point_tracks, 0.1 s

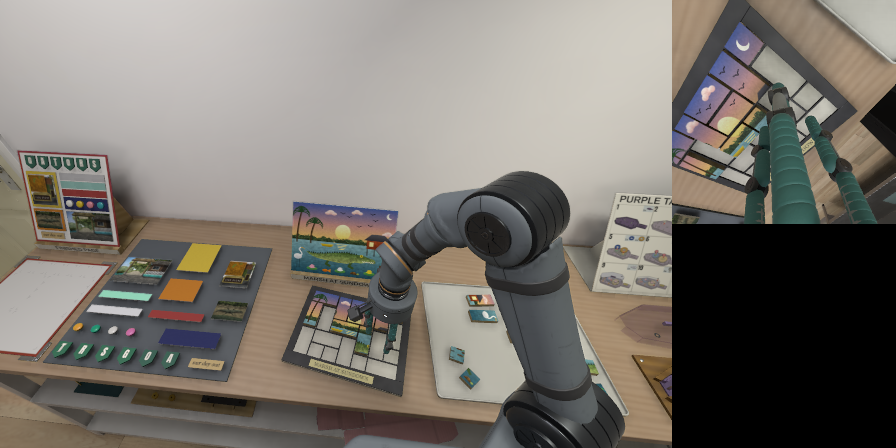R 118 278 757, 0 74 68, 92 26 -28, 58. Base. Camera 775, 0 -74 -67
0: (387.9, 307.4, 0.676)
1: (367.2, 327.9, 0.768)
2: (397.5, 339.2, 0.746)
base: (0.000, 0.000, 0.000)

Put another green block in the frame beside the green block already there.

0: (415.4, 309.6, 0.669)
1: (392.1, 328.2, 0.765)
2: (421.9, 344.0, 0.734)
